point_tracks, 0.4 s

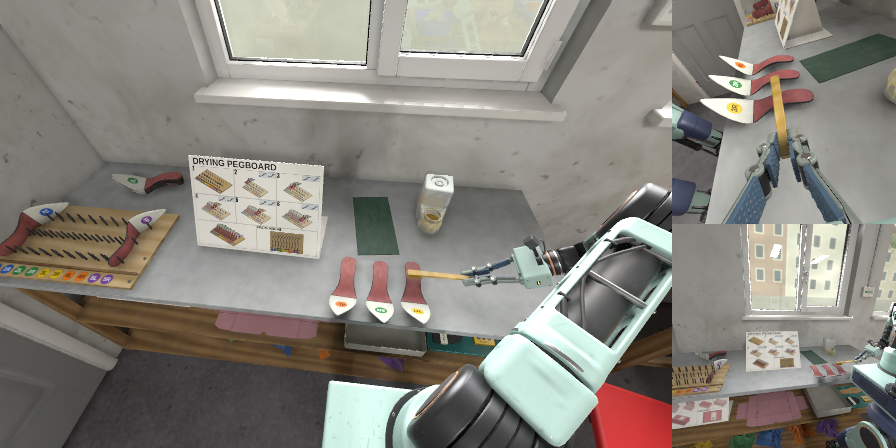R 382 154 785, -83 29 49, 12 -75 65, 13. Base. Head 6 49. Camera 757, 0 -66 -75
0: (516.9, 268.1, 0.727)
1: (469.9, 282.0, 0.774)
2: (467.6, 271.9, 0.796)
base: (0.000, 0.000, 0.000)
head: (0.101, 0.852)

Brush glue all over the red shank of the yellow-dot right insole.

0: (511.7, 264.3, 0.751)
1: (466.9, 278.6, 0.798)
2: (464.8, 270.2, 0.818)
head: (0.098, 0.850)
